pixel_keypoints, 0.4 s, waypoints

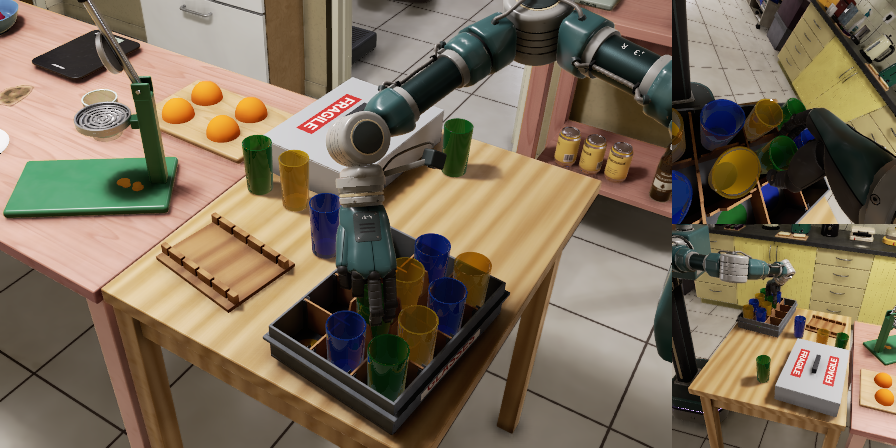R 57 103 1027, 2 77 64, 9 63 -77, 51, tips 16 12 124, 24 77 125, 6 79 125, -10 42 56, -22 41 51. Camera 832, 0 -77 -63

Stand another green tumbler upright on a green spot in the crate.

R550448493546522499551585487t500494500i500510500m500508500r500499508l501498507
